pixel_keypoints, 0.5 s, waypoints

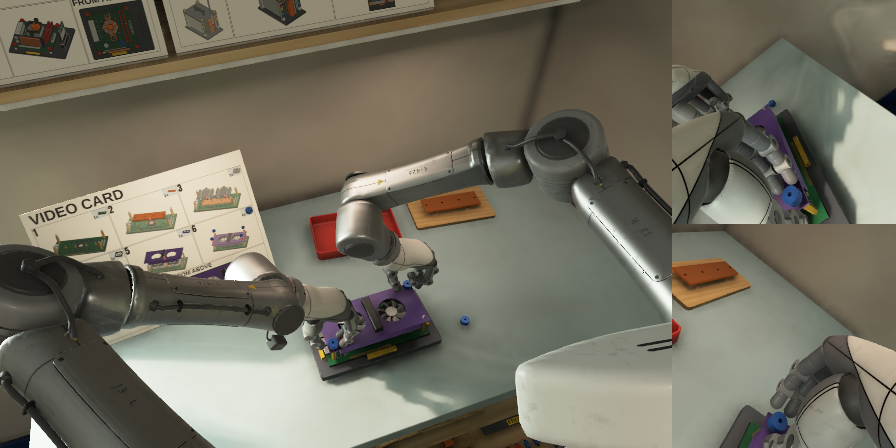R 142 116 1038, 3 70 71, 94 -25 21, 24, tips 15 30 135, 25 70 136, 7 71 136, -11 44 71. L -9 213 950, 3 69 72, -94 26 -21, 24, tips 15 -31 134, 26 -70 135, 7 -70 136, -11 -43 71. Base. Camera 1734, -3 -70 -72

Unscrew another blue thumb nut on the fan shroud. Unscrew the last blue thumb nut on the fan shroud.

R574524502561581512578589492t501506500i500495500m500495500r500500500 L492615501486667511503678489t501495500i500503500m500505500r500500500 B500500500
